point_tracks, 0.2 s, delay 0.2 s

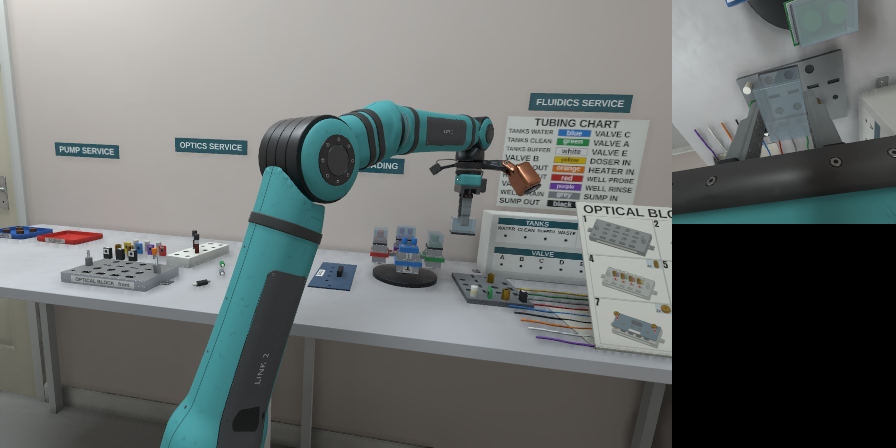R 340 -10 889, -5 99 16, 20 -15 97, 39. Base. Camera 312, 5 -98 -17
0: (467.0, 174.0, 0.869)
1: (463.9, 220.8, 0.860)
2: (460.3, 217.8, 0.917)
base: (0.000, 0.000, 0.000)

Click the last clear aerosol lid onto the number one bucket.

0: (423.5, 174.0, 0.870)
1: (420.2, 220.5, 0.865)
2: (418.4, 218.0, 0.914)
